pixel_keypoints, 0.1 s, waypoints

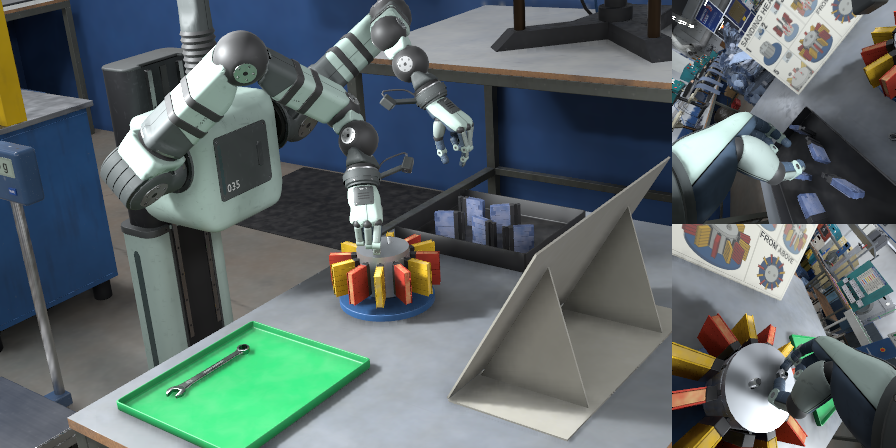R 70 50 1708, 11 93 36, -2 37 -93, 4, tips 12 27 90, 15 50 91, 5 37 53, -8 36 47. L 226 -123 1886, 10 92 37, -76 -17 62, 14, tips 13 -21 104, 13 -57 105, 5 -37 63, -8 -28 56. Base. Camera 784, -9 -92 -37

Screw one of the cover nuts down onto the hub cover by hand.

R533445499535539499545545498t500496501i500504500m500500501r500499501 L613312500610402499623404501t499501500i500500500m499500500r500500500
